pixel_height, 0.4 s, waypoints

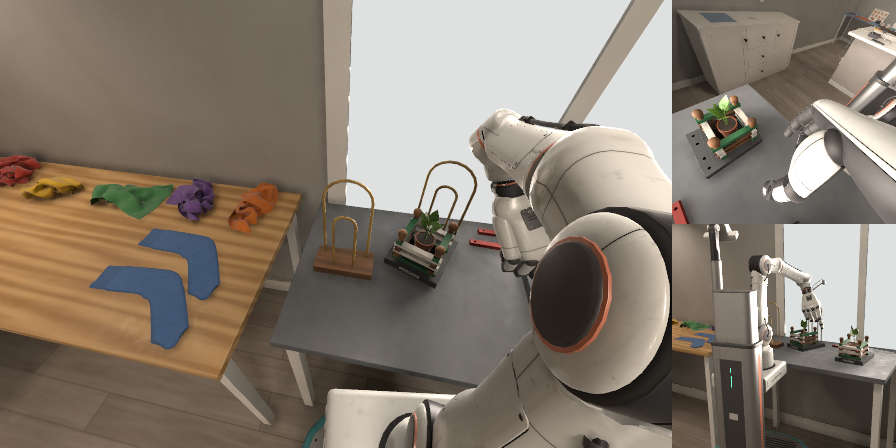R 424 477 371, 30 93 20, 24 13 -96, 65, tips 22 8 177, 22 127 178, 9 62 106, -14 57 95, -30 56 85. Base. Camera 689, 0 70 71, 100 0 0

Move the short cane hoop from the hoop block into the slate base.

R482254221506518515474t500518500i500479500m500500501r500500500l500499500
